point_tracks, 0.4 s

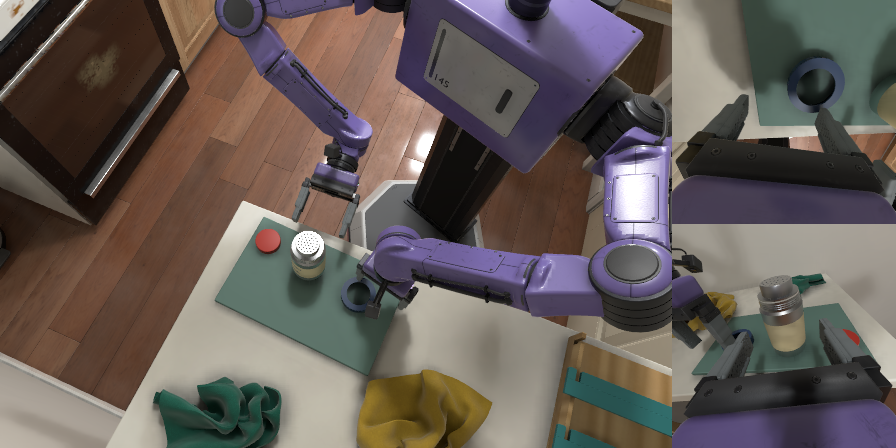R -35 -1 982, -34 92 -22, -94 -32 11, 94. L 98 134 974, -3 40 91, -81 -55 21, 94. Base. Camera 992, 3 -40 -92
0: (337.7, 171.9, 1.008)
1: (344.0, 231.4, 0.976)
2: (293.4, 214.1, 0.988)
10: (390.0, 269.1, 0.864)
11: (359.5, 271.4, 0.986)
12: (404.7, 303.0, 0.962)
base: (0.000, 0.000, 0.000)

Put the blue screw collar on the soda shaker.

0: (337.8, 171.9, 1.008)
1: (344.1, 231.5, 0.976)
2: (293.4, 214.1, 0.988)
10: (372.1, 269.9, 0.846)
11: (341.1, 275.6, 0.965)
12: (391.0, 300.7, 0.947)
